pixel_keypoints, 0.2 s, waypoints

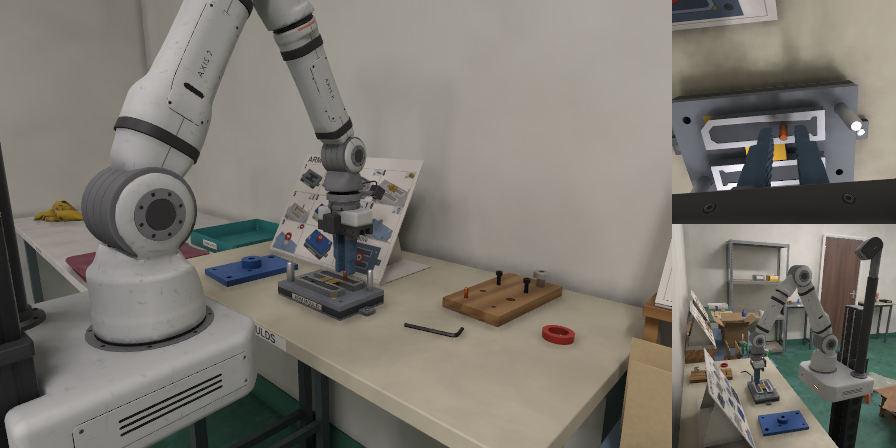R 19 86 913, 2 98 21, 67 14 -72, 18. Camera 344, -2 -98 -21

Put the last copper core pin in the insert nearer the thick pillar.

R520457487
